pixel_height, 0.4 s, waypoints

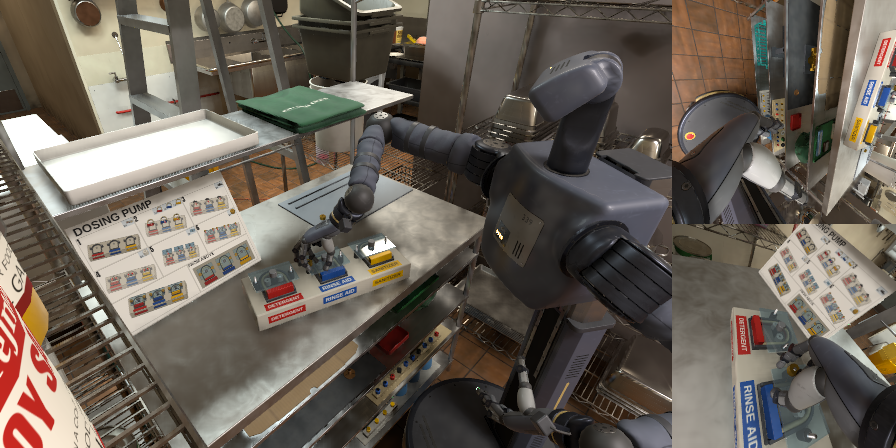R -59 669 802, -2 99 -13, -99 0 17, 43, tips 15 24 125, 24 69 126, 4 96 126, -13 55 122, -21 40 59. L 334 719 491, -4 5 100, 51 -86 7, 96, tips 15 12 123, 21 -106 124, 4 -106 125, -13 -107 122, -28 -104 102. Base. Camera 771, -1 56 83, 100 1 0

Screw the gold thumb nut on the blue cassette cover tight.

R316264102500500500494t500501500i499500500m500487500r501507499 L501378051 B500500500
